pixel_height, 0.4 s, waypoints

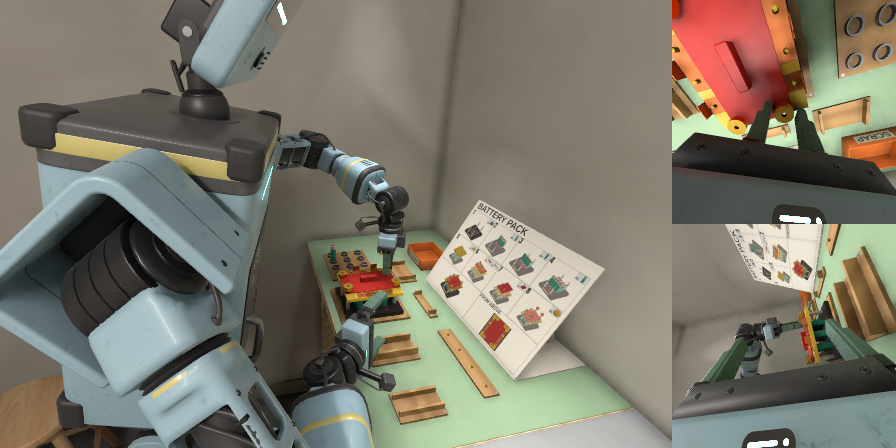R 95 504 635, 54 0 84, 1 100 -1, 110. L 151 537 914, 0 100 1, 31 -1 95, 33. Base. Camera 633, 0 40 92, 100 0 0

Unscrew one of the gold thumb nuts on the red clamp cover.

R379318129 L387266096500499500482 B500500500
